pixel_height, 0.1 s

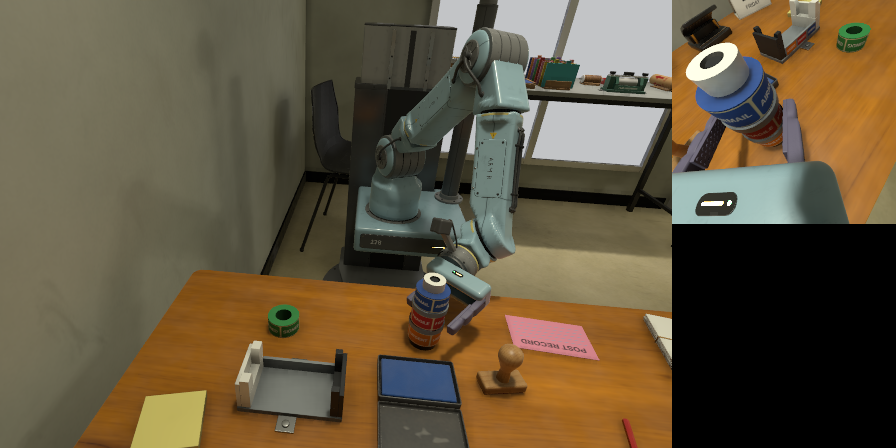R 147 405 486, -74 26 -62, -64 0 77, 67. Camera 465, 2 49 87, 100 -5 0

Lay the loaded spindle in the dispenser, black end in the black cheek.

R415302059500500500474
